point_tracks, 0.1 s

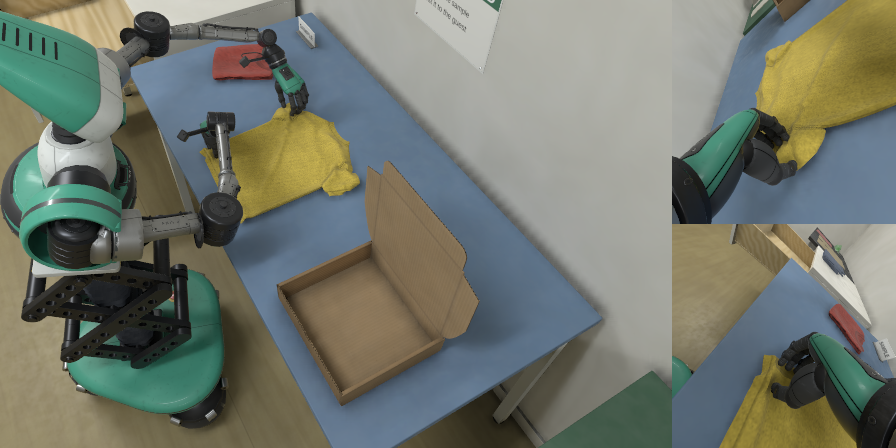R -365 -222 1640, -2 59 80, -45 -72 52, 28, tips 15 26 124, 21 69 125, 4 69 125, -13 69 122, -28 71 110. L -151 -368 1752, -1 62 78, -68 -58 45, 32, tips 15 -23 124, 21 -70 125, 4 -70 125, -13 -71 121, -27 -73 109. Base. Camera 1194, 1 -60 -80
0: (206.0, 118.6, 1.544)
1: (215.3, 154.0, 1.628)
2: (209.9, 143.4, 1.653)
3: (0.015, 0.026, 0.124)
4: (0.021, 0.069, 0.125)
5: (0.004, 0.069, 0.125)
6: (-0.013, 0.069, 0.122)
7: (-0.028, 0.071, 0.110)
10: (285.4, 76.0, 1.658)
11: (282.5, 103.4, 1.764)
12: (293.0, 111.4, 1.740)
13: (0.015, -0.023, 0.124)
14: (0.021, -0.070, 0.125)
15: (0.004, -0.070, 0.125)
16: (-0.013, -0.071, 0.121)
17: (-0.027, -0.073, 0.109)
base: (0.000, 0.000, 0.000)

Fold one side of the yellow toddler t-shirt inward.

0: (206.2, 119.6, 1.547)
1: (215.6, 154.9, 1.631)
2: (210.2, 144.4, 1.656)
3: (0.015, 0.025, 0.124)
10: (285.5, 77.0, 1.661)
11: (282.6, 104.3, 1.767)
12: (293.1, 112.3, 1.743)
17: (-0.028, -0.072, 0.109)
